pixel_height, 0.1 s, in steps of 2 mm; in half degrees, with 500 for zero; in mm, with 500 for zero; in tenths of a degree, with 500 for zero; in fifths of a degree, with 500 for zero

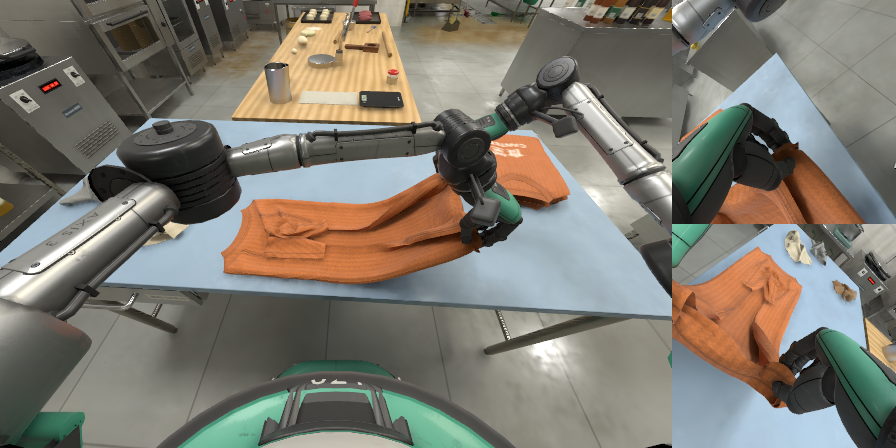R 276 352 421, 0 100 0, -100 0 9, 7, tips 16 40 123, 21 62 125, 4 61 125, -13 57 122, -28 59 109. L 257 353 233, 1 100 -1, -99 1 10, 6, tips 15 -39 123, 21 -60 125, 4 -61 124, -13 -57 122, -28 -58 109. Base. Head 0 48. Camera 1337, 0 79 61, 100 0 0

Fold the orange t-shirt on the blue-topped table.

R456161509500500500493t501516494i499488496m500495498r500500500l500500500 L480229508500500500494t503483493i500511496m500505498r500501499l500500500 B500500500
